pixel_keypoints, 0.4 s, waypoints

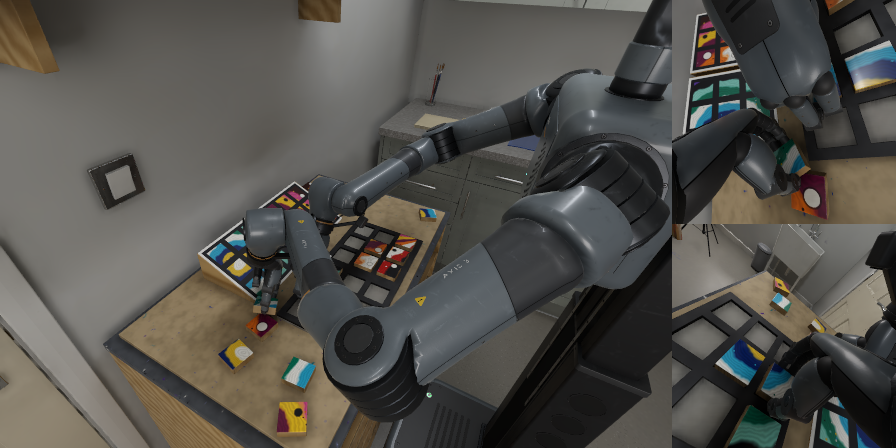R -49 145 806, 2 74 67, -48 59 -65, 46, tips 16 16 124, 26 78 125, 6 78 125, -14 43 56. L -157 175 765, -18 96 20, 4 21 -98, 45, tips 17 -16 123, 26 -78 124, 6 -78 124, -13 -40 63. Base. Camera 645, 3 -80 -60

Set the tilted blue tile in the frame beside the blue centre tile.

R475535496486571500470603494t500496500i500504500m500504500r500500500 L433528457426610490431593470t501488498i499508499m500507498r500500496 B500500500
